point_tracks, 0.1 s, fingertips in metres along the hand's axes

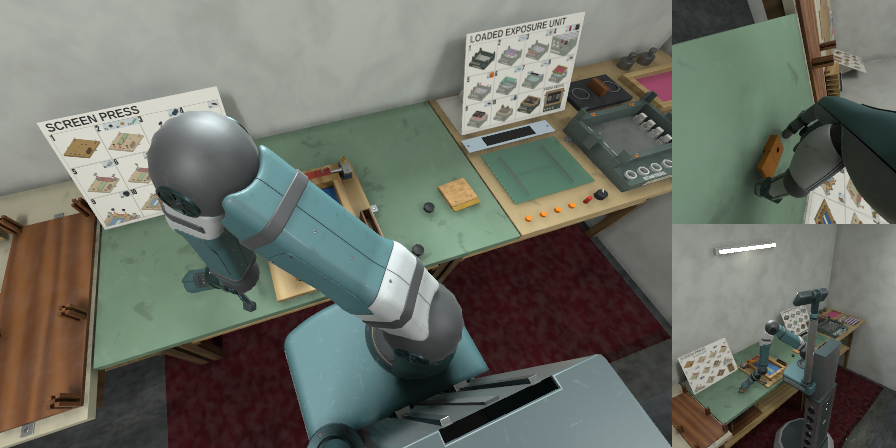R -324 130 806, -14 -4 99, -97 23 -13, 44, tips 16 6 125, 15 87 126, 6 43 74. Base. Camera 766, 0 -50 -87
0: (194.9, 284.6, 0.687)
1: (221.5, 270.7, 0.810)
2: (196.3, 276.8, 0.802)
3 thumb: (0.016, 0.006, 0.125)
4 index: (0.015, 0.087, 0.126)
5 middle: (0.006, 0.043, 0.074)
base: (0.000, 0.000, 0.000)

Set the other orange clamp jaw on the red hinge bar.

0: (195.8, 283.9, 0.695)
1: (222.2, 270.3, 0.818)
2: (197.2, 276.3, 0.810)
5 middle: (0.006, 0.043, 0.073)
